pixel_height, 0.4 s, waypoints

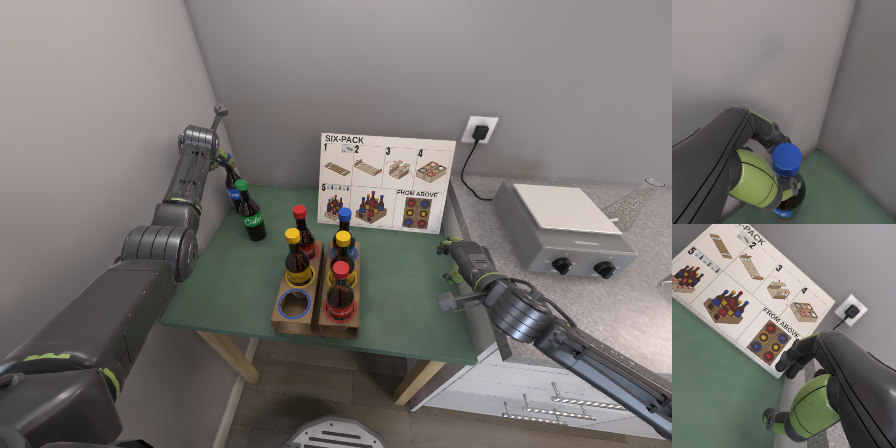R 266 493 356, -1 88 47, -1 -47 88, 44, tips 15 17 124, 24 76 125, 6 76 125, -10 40 66, -22 39 60. L -348 423 698, 27 82 51, 89 -1 -45, 19, tips 15 -28 124, 24 -60 125, 6 -64 125, -10 -41 61, -21 -40 55. Base. Head 6 45. Camera 626, 0 71 71, 100 0 0

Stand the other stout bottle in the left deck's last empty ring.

R445263133500500500499t500499500m500500500r500500501l500500500 L227162203500500500485t502483495i499508497m500508498r500499496l500498496 B500500500
